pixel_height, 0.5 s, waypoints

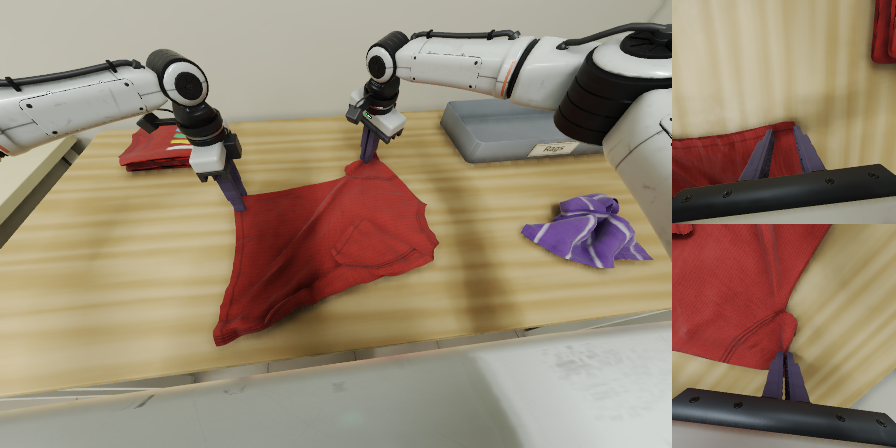R 85 406 521, -2 97 22, -64 -19 74, 5. L -227 404 362, 0 100 0, -19 0 98, 36. Base. Head -7 54. Camera 429, 0 81 58, 100 0 0

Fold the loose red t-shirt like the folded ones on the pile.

R366156023500500500501 L241202013500500500500 B500500500 E501500
